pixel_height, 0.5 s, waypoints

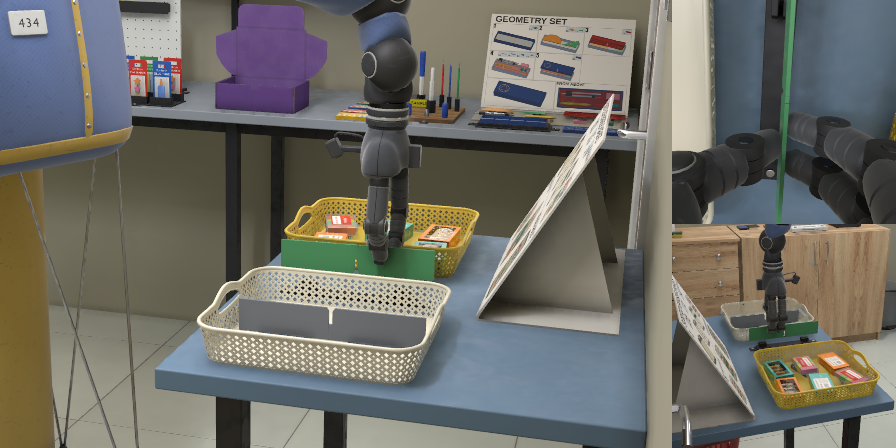R 76 455 1543, -1 100 0, 24 0 97, 0, tips 0 -12 176, 15 9 178, -15 10 177. Base. Camera 532, 1 26 96, 100 -2 0

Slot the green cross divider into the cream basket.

R364224127500422500500t500509496i500493497m500494498 B500500500
